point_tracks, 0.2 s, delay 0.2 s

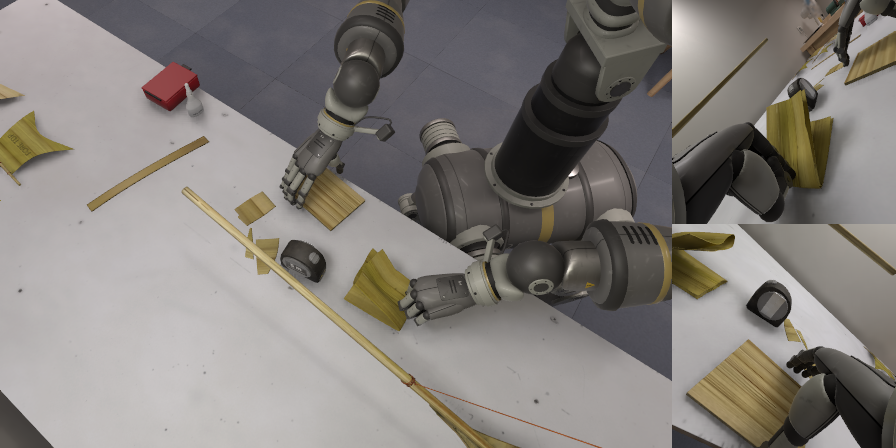R -30 -69 840, -1 49 87, -71 61 -35, 81, tips 13 -13 101, 18 94 101, 4 96 101, -11 98 98, -23 95 80. L 118 129 730, -34 49 80, 93 6 36, 0, tips 18 -37 67, 14 -40 105, 5 -36 62, -8 -33 55, -18 -32 50. Camera 1466, 1 -49 -87
0: (317.3, 143.7, 0.736)
1: (337.9, 169.9, 0.858)
2: (298.4, 201.6, 0.822)
3: (0.013, -0.013, 0.101)
4: (0.018, 0.094, 0.101)
5: (0.004, 0.096, 0.101)
6: (-0.011, 0.098, 0.098)
7: (-0.023, 0.095, 0.080)
10: (449.1, 273.1, 0.634)
11: (414.0, 303.6, 0.734)
12: (403.1, 303.6, 0.727)
13: (0.018, -0.037, 0.067)
14: (0.014, -0.040, 0.105)
15: (0.005, -0.036, 0.062)
16: (-0.008, -0.033, 0.055)
17: (-0.018, -0.032, 0.050)

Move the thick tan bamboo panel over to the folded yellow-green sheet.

0: (316.0, 145.0, 0.737)
1: (336.9, 170.9, 0.859)
2: (297.3, 202.6, 0.824)
3: (0.015, -0.025, 0.095)
4: (0.018, 0.103, 0.096)
5: (0.004, 0.103, 0.097)
6: (-0.011, 0.104, 0.093)
7: (-0.023, 0.099, 0.076)
10: (446.5, 276.2, 0.644)
11: (413.5, 305.8, 0.744)
12: (402.6, 306.0, 0.737)
13: (0.018, -0.038, 0.068)
14: (0.014, -0.045, 0.106)
